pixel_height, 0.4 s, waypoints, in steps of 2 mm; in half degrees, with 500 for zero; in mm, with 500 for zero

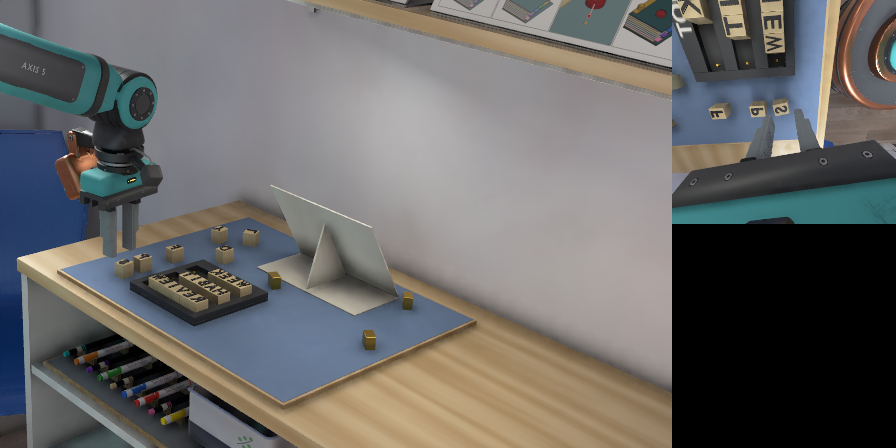R -275 651 1527, 0 100 -1, -58 0 -82, 29. Camera 1490, 3 36 93, 100 -7 0

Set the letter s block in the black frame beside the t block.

R119260406500501500500
